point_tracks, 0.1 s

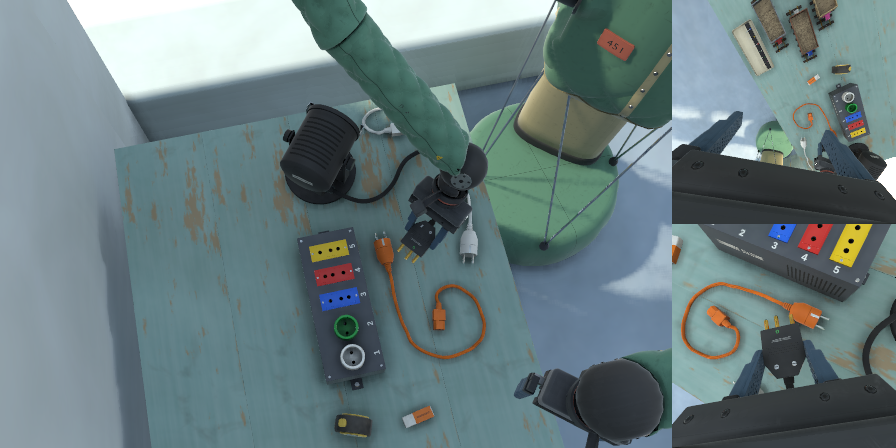R 178 20 1449, -27 60 75, -77 -60 21, 53. L 309 257 969, 1 31 95, -88 -44 15, 110. Camera 1470, 0 -32 -95
0: (444.2, 195.6, 1.359)
1: (436.1, 243.5, 1.442)
2: (407.6, 222.0, 1.457)
10: (590.7, 404.4, 0.855)
11: (517.3, 388.0, 0.979)
12: (605.9, 433.6, 0.959)

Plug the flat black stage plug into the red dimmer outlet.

0: (437.4, 203.7, 1.321)
1: (426.5, 245.1, 1.416)
2: (407.2, 220.7, 1.433)
10: (590.8, 403.9, 0.855)
11: (517.3, 387.6, 0.979)
12: (606.0, 433.3, 0.959)
